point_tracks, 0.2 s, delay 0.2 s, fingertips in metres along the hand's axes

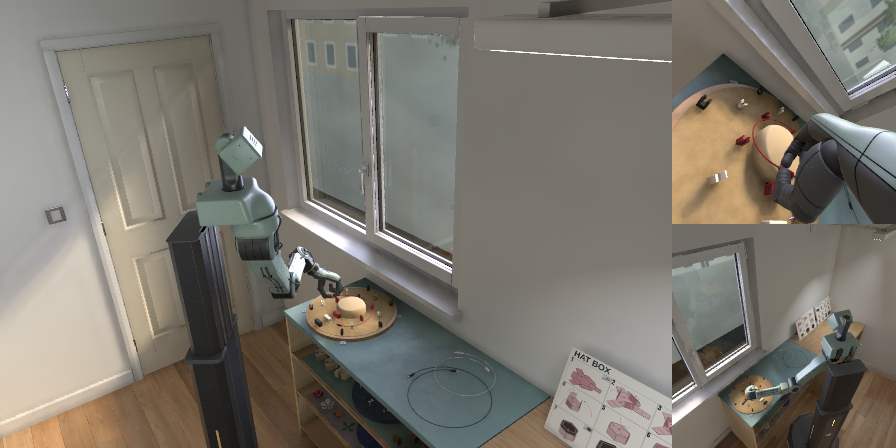R -12 341 2394, 16 97 17, 97 -19 15, 0, tips 23 44 128, 25 65 131, 8 54 76, -13 52 68. Base. Camera 1381, -6 -91 -41
0: (328.1, 272.5, 2.373)
1: (330.2, 298.0, 2.392)
2: (334.4, 297.1, 2.395)
3 thumb: (0.023, 0.044, 0.128)
4 index: (0.025, 0.065, 0.131)
5 middle: (0.008, 0.054, 0.076)
6 ring: (-0.013, 0.052, 0.068)
base: (0.000, 0.000, 0.000)

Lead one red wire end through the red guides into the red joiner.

0: (327.9, 273.3, 2.376)
1: (330.3, 298.7, 2.395)
2: (334.6, 297.7, 2.399)
3 thumb: (0.025, 0.058, 0.122)
4 index: (0.029, 0.048, 0.119)
6 ring: (-0.013, 0.052, 0.067)
